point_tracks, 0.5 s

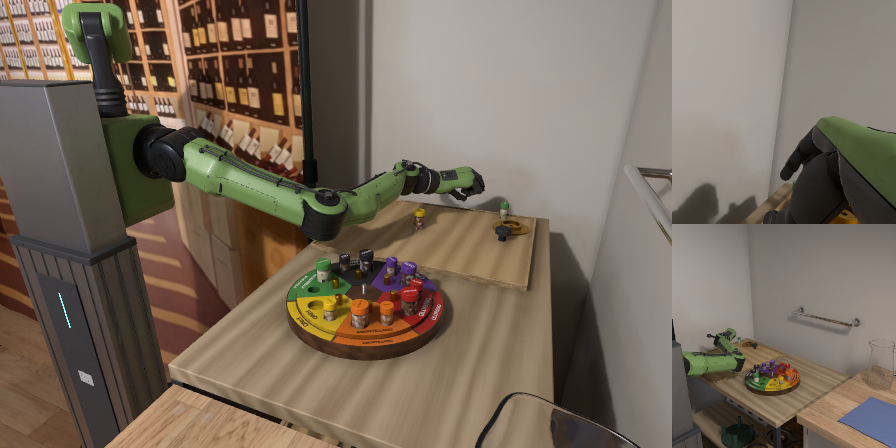R 373 -86 1154, 62 45 64, 78 -45 -44, 22, tips 15 21 125, 15 73 126, 6 44 74, -10 41 66. Base. Camera 444, -2 -92 -38
0: (451.3, 168.3, 1.077)
1: (464.0, 195.5, 1.163)
2: (478.1, 188.1, 1.144)
3: (0.015, 0.021, 0.125)
4: (0.015, 0.073, 0.126)
5: (0.006, 0.044, 0.074)
6: (-0.010, 0.041, 0.066)
base: (0.000, 0.000, 0.000)

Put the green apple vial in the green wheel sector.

0: (460.4, 172.1, 1.051)
1: (474.8, 196.4, 1.138)
2: (489.8, 193.2, 1.109)
6: (-0.010, 0.041, 0.065)
